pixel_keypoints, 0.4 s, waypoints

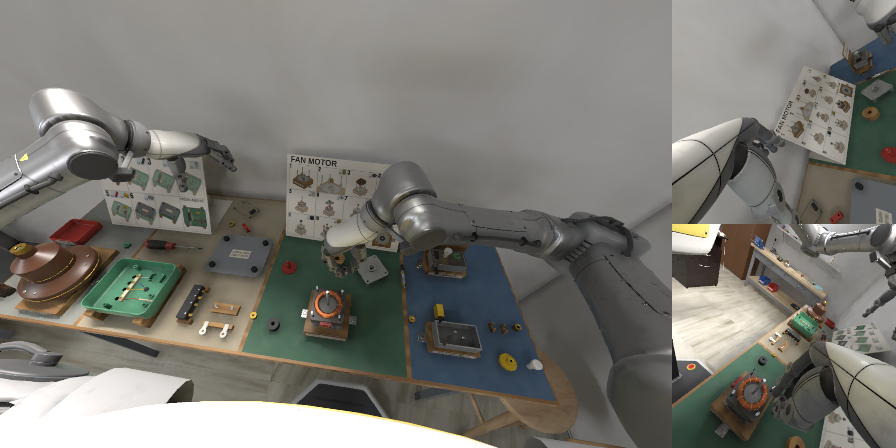R 20 103 512, 6 69 72, -100 5 4, 5, tips 17 38 134, 26 58 135, 6 62 135, -11 47 60. L -318 -116 556, -5 43 90, -77 56 -30, 104, tips 9 10 133, 25 -112 135, 7 -113 135, -11 -113 131. Base. Head 7 49. Camera 682, 0 -66 -75

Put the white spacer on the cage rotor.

R484537494494586492486588488t500509497i498496499m501495498r500499500 L344374499348448499395411499t500500500m500500500 B501499500 E498500
